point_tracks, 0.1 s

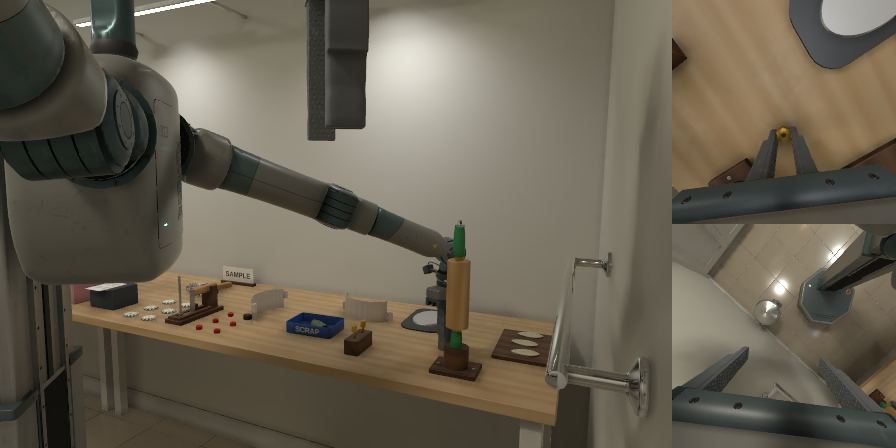R -4 -79 369, 0 99 11, -14 -11 98, 128. L 302 330 1325, 0 99 12, 79 -7 61, 23. Base. Camera 491, 0 -99 -11
0: (330.6, -47.7, 0.355)
1: (345.5, 107.1, 0.296)
2: (319.9, 126.8, 0.442)
10: (446.9, 300.8, 1.311)
11: (450.7, 341.8, 1.338)
12: (440.5, 345.3, 1.312)
base: (0.000, 0.000, 0.000)

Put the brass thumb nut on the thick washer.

0: (330.6, -47.7, 0.355)
1: (345.7, 107.2, 0.296)
2: (320.1, 127.0, 0.442)
10: (446.9, 297.3, 1.309)
11: (449.5, 338.8, 1.334)
12: (441.6, 341.5, 1.313)
